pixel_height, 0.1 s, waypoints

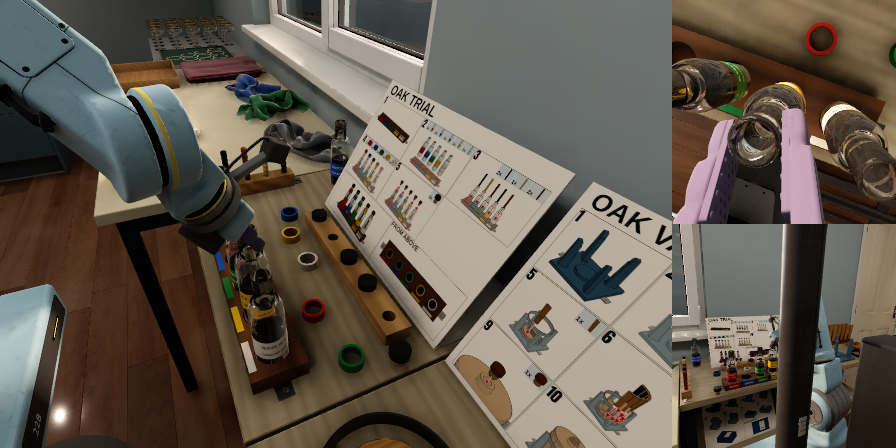R -102 299 364, 29 87 41, 82 0 -57, 25. Base. Camera 477, 1 60 80, 100 -1 0

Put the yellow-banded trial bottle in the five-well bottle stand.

R255249162499502500475 B500500500
